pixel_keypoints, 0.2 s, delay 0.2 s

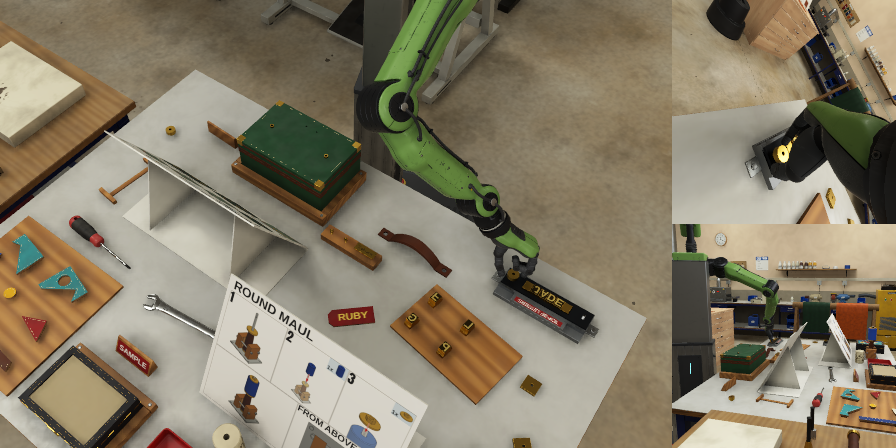R 388 105 1499, -1 80 60, 100 7 -7, 19, tips 15 23 124, 15 71 125, 7 44 74, -10 40 66. Base. Camera 2150, -1 -58 -81

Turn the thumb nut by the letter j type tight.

R685506502667570501682572501t500501500i500494501m500500501r500500501 B500500500
